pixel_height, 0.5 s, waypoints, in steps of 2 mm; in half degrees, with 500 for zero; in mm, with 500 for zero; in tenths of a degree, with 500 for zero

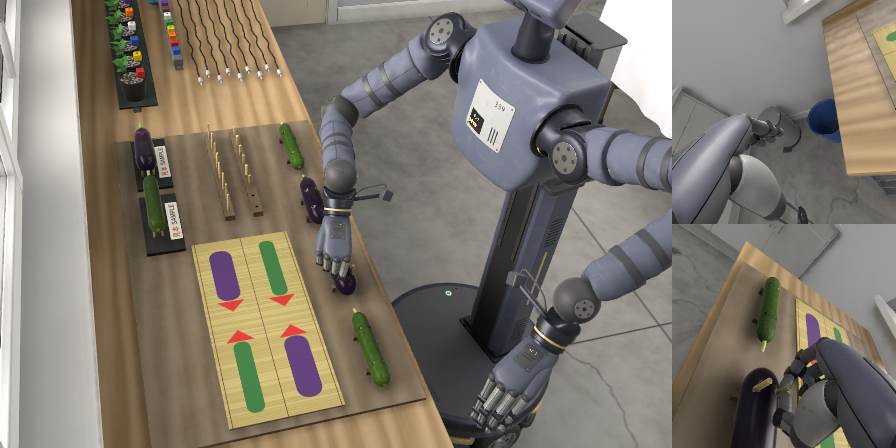R 83 1221 1120, -3 100 -5, -2 -5 -100, 0, tips 16 37 106, 19 54 108, 6 45 63, -10 43 56, -22 42 51. L 347 1070 713, 0 100 0, 76 0 65, 96, tips 15 12 123, 21 -106 124, 4 -106 125, -13 -107 122, -28 -104 102. Base. Camera 2042, 4 69 72, 100 -6 0

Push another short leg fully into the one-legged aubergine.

R335264420499503501506t500494501i499508500m500499507r500497505l500498504 L500398486 B500500500
